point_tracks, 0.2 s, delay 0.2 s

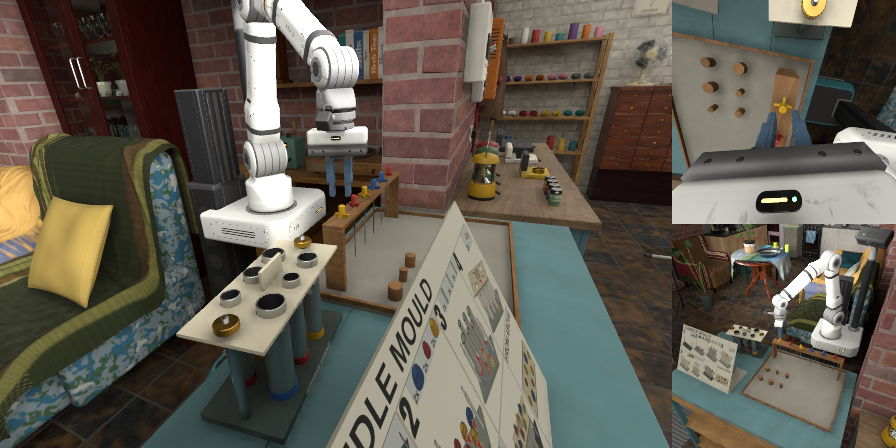R 9 -69 672, 5 92 39, -99 -2 16, 21. Base. Camera 416, -5 -92 -39
0: (336.4, 128.0, 0.626)
1: (349.2, 188.9, 0.669)
2: (329.4, 189.0, 0.676)
base: (0.000, 0.000, 0.000)

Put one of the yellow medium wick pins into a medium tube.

0: (337.5, 144.7, 0.636)
1: (350.0, 203.6, 0.680)
2: (330.5, 203.5, 0.686)
